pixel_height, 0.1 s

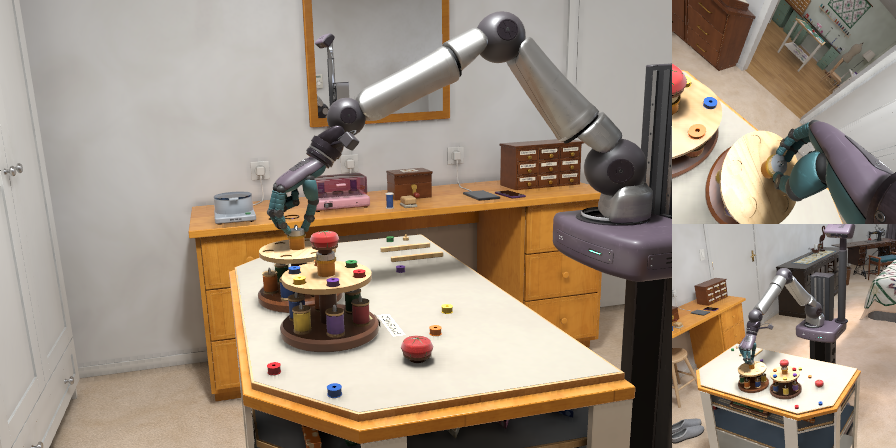R -92 270 1158, -3 100 -1, -95 -3 -30, 21, tips 13 29 124, 23 66 125, 6 64 124, -9 40 58, -21 40 53. Base. Camera 432, -1 23 97, 100 5 0

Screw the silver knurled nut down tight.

R295225163501551501485t506510498i500496499m500499500r499501499l500500499 B500500500
